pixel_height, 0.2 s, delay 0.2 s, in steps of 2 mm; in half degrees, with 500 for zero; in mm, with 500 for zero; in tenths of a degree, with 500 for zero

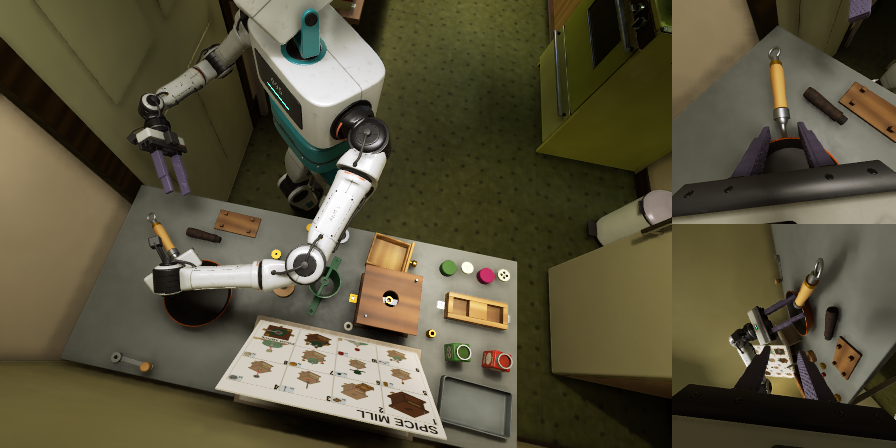R -399 880 448, 36 21 -91, 38 86 35, 50. L -404 988 269, -30 87 39, 79 0 61, 50. Base. Camera 1866, 5 93 37, 100 -5 0

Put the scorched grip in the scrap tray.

R176189493 L178262442500500499500 B500500500
